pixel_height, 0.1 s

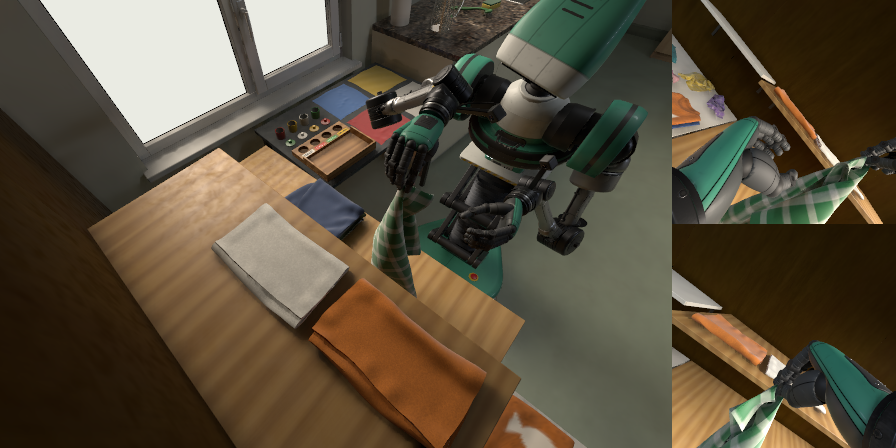R 112 446 407, -33 82 -47, -48 -57 -66, 0, tips 13 40 125, 22 48 125, 5 50 126, -13 47 122, -28 48 109. L 262 558 387, -100 1 -4, -4 2 100, 30, tips 15 -24 124, 21 -69 125, 4 -69 125, -13 -70 121, -27 -72 109. Base. Camera 949, -5 81 58, 100 6 0

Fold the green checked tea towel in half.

R404187495503502497500t508545472i496475486m500486492r500500500l500501500 L468223386490498496501t500500500i500499500m500499500r500500500l500499500 B500500500
